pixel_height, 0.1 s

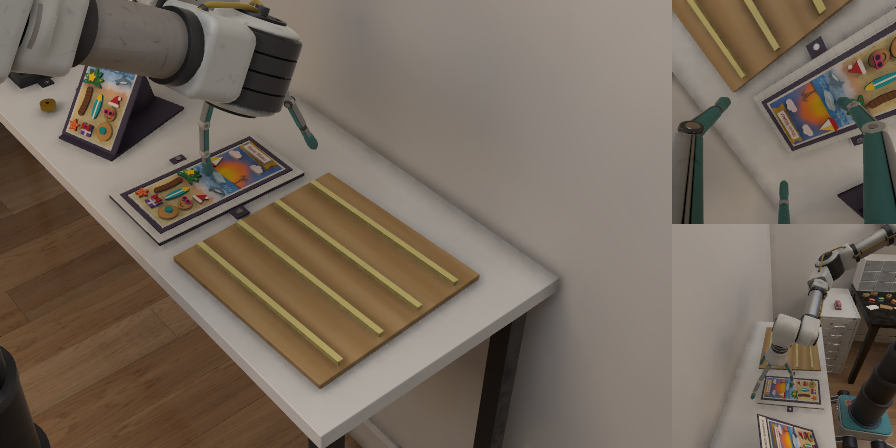R -126 869 1239, 18 97 14, -92 11 36, 175, tips 0 -96 200, 83 48 200, -83 48 200. Base. Camera 925, 0 65 76, 100 0 0

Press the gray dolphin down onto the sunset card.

R257144061500500500500i500500499m500500500 B500500500
